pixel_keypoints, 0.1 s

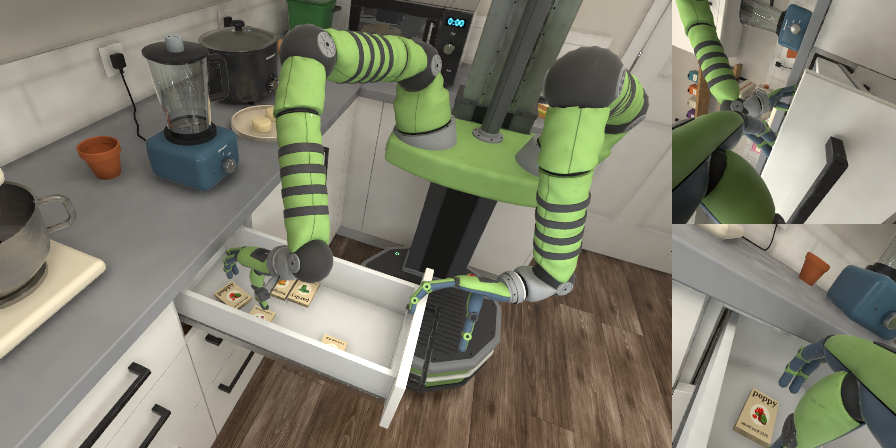R -194 143 827, -28 63 73, -73 -63 26, 92, tips 15 -13 143, 23 94 144, 6 95 144. L 212 213 769, -63 78 6, 78 62 10, 118, tips 15 28 141, 23 -111 144, 6 -111 144. Camera 747, 8 -75 -65

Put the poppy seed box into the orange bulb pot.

R416552508426620510396572508t500500500i500500500 L642588499629684499580626499t500500500i501504501m500504501
